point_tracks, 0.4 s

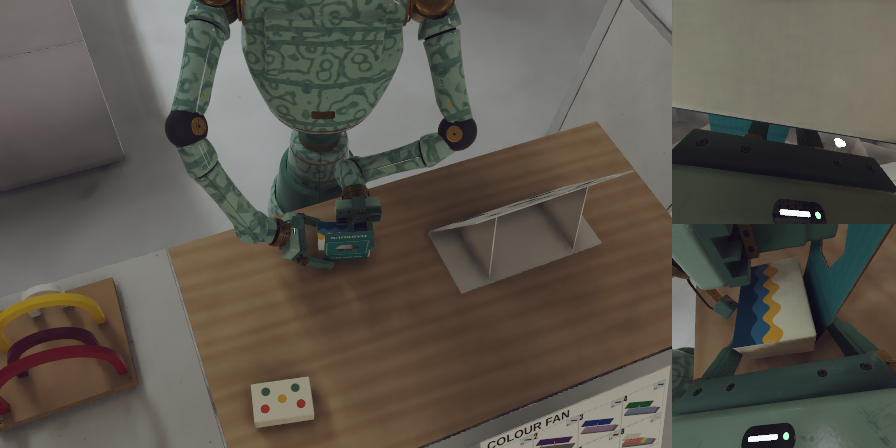R -25 53 1714, 84 22 49, 11 82 -56, 110. L 65 52 1628, 11 88 -46, 99 -8 8, 31. Base. Camera 2344, 4 -54 -84
0: (283.7, 233.6, 1.655)
1: (322.4, 222.7, 1.751)
2: (327.7, 265.4, 1.678)
10: (355.6, 201.8, 1.683)
11: (372.3, 243.7, 1.630)
12: (351.4, 245.5, 1.626)
base: (0.000, 0.000, 0.000)

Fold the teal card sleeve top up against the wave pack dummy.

0: (283.7, 233.7, 1.656)
1: (322.4, 223.2, 1.752)
2: (327.6, 265.7, 1.679)
10: (355.7, 201.7, 1.683)
11: (376.4, 243.3, 1.630)
12: (347.4, 245.8, 1.625)
